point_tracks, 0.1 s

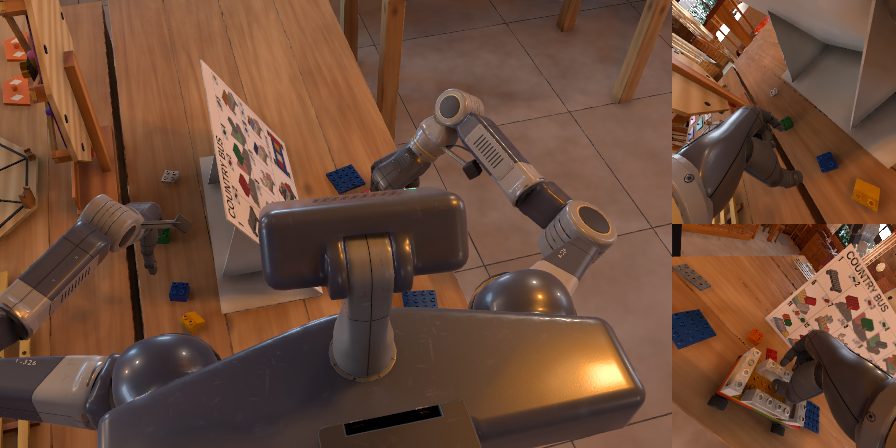R 104 -28 1363, -8 60 80, -89 32 -33, 12, tips 15 28 124, 15 66 126, 6 43 73, -10 40 64, -22 39 58. L -326 44 1289, 0 64 77, 3 77 -64, 48, tips 15 -3 124, 15 -90 125, 6 -43 74, -10 -40 66, -21 -39 59. Base. Camera 1129, 0 -64 -77
0: (399.2, 167.2, 1.268)
1: (396.6, 206.0, 1.369)
2: (382.1, 211.2, 1.358)
3: (0.015, 0.028, 0.124)
4: (0.015, 0.066, 0.126)
5: (0.006, 0.043, 0.073)
6: (-0.010, 0.040, 0.064)
7: (-0.022, 0.039, 0.058)
10: (140.6, 203.4, 1.196)
11: (152.2, 262.5, 1.267)
12: (157.0, 232.6, 1.311)
13: (0.015, -0.003, 0.124)
14: (0.015, -0.090, 0.125)
15: (0.006, -0.043, 0.074)
16: (-0.010, -0.040, 0.066)
17: (-0.021, -0.039, 0.059)
base: (0.000, 0.000, 0.000)

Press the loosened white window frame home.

0: (399.7, 163.6, 1.261)
1: (397.1, 202.8, 1.362)
2: (382.3, 208.1, 1.351)
4: (0.015, 0.066, 0.125)
6: (-0.010, 0.040, 0.065)
7: (-0.021, 0.039, 0.059)
10: (140.5, 203.5, 1.196)
11: (152.1, 262.6, 1.267)
12: (157.0, 232.5, 1.311)
15: (0.006, -0.043, 0.073)
16: (-0.010, -0.040, 0.065)
17: (-0.020, -0.039, 0.059)
